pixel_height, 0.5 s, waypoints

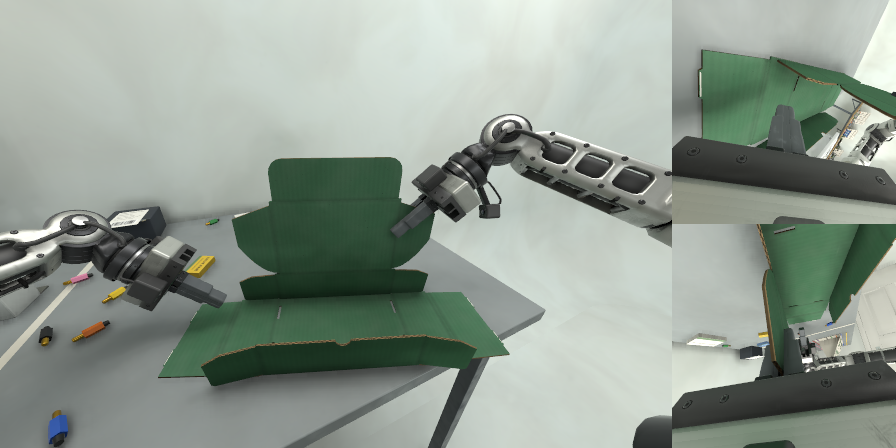R 112 187 359, -71 70 -5, 9 2 -100, 3. L -210 295 295, 75 65 8, 64 -76 10, 0. Base. Head -25 27. Camera 357, 0 45 89, 100 0 0

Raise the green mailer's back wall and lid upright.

R396231162499499500497 L217298055503504499500 B500500500
